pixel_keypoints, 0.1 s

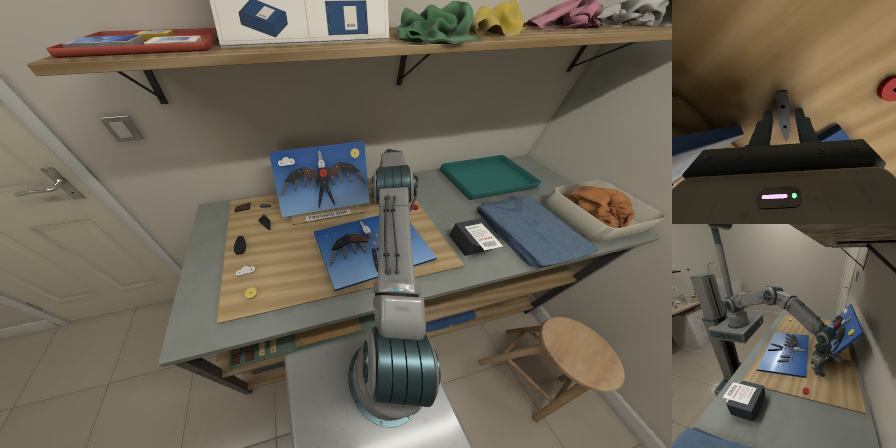R 217 -96 1033, 0 69 73, 95 22 -20, 32. Base. Head -14 47. Camera 1543, 0 -68 -73

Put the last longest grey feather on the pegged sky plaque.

R550435501543467497548468504 B500500500 E500500
